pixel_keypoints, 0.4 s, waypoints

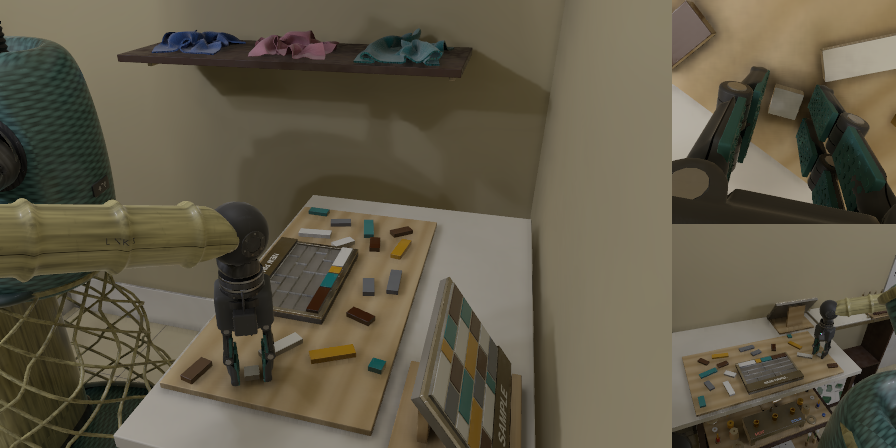R -132 217 848, 1 89 46, 98 -9 15, 36. Base. Camera 617, -2 -89 -46

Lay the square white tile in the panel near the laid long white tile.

R408613500402709502427705499 B500500500
